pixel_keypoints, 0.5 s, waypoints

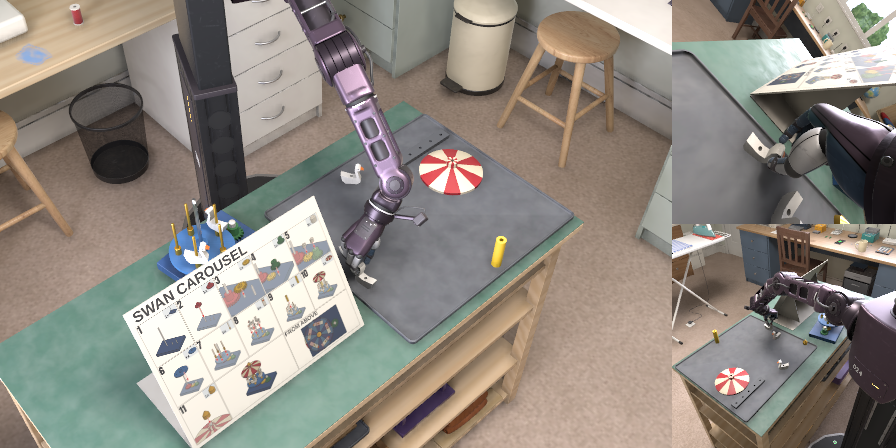R 53 86 1740, -7 63 77, -67 54 -50, 13, tips 13 21 105, 13 57 105, 5 37 62, -8 34 55, -18 33 50. Base. Camera 2197, 0 -68 -74

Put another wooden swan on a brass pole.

R529506500527555498521564502t500509499i500492500m500500500r500500500l500500500
